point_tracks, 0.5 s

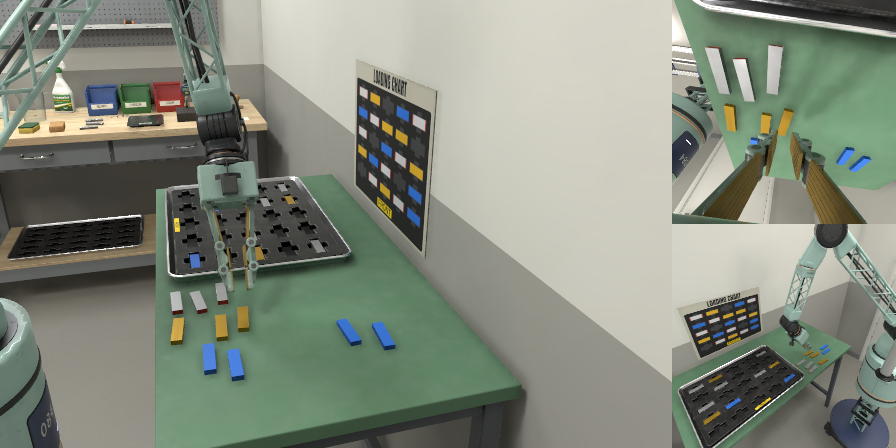R -199 114 1182, 16 97 -18, 96 -11 25, 26. Base. Camera 651, 0 -92 -39
0: (231.3, 222.0, 1.204)
1: (227.4, 279.9, 1.176)
2: (249.7, 276.9, 1.188)
base: (0.000, 0.000, 0.000)

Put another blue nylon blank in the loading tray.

0: (225.9, 249.1, 1.091)
1: (221.0, 313.8, 1.062)
2: (246.0, 310.3, 1.073)
